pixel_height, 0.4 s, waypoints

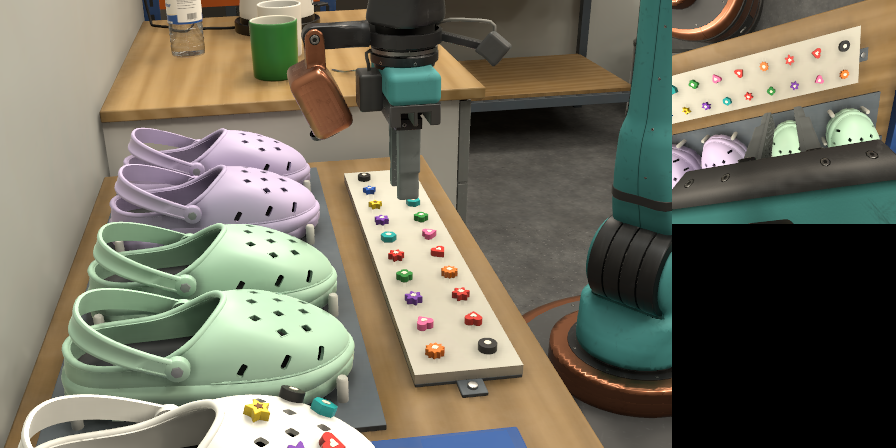R 58 312 786, 0 100 0, 12 0 -99, 27. Camera 446, -1 41 91, 100 3 0

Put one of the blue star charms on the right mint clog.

R400153106501499500500
